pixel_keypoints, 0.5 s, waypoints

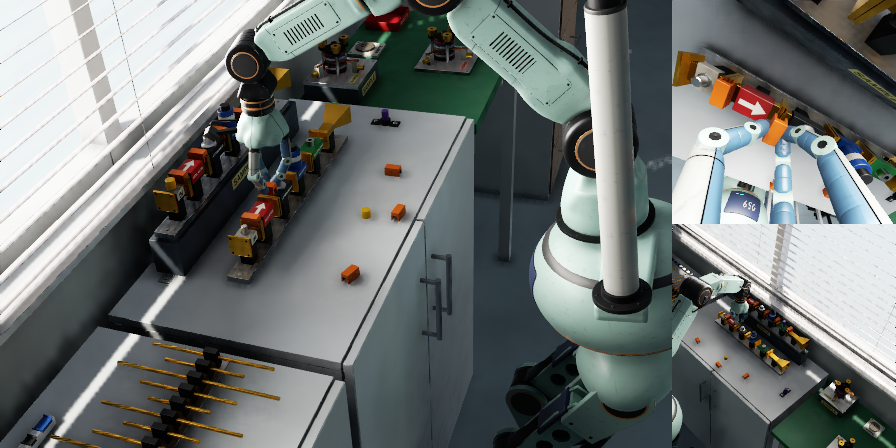R -124 -83 1659, 9 81 58, 35 -57 74, 10, tips 0 -27 146, 5 1 148, -6 2 147. Base. Camera 1002, -9 -81 -58

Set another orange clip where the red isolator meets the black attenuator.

R426358505430448505437432507t500508497i486494492m514494492 B500500500
